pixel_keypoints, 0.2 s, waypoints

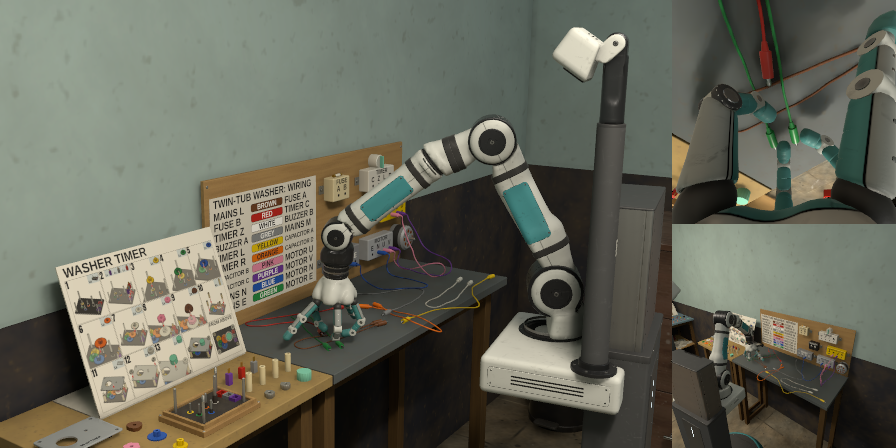R -8 264 1983, -5 96 27, 70 23 -67, 39, tips 0 -27 132, 111 -36 131, 17 22 133, -17 22 132, -112 -37 130. Base. Camera 721, 0 -97 -22

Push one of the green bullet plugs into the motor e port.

R498602501488667500503678503t500500500i503499497m500500500r500500500l499500500 B500500500
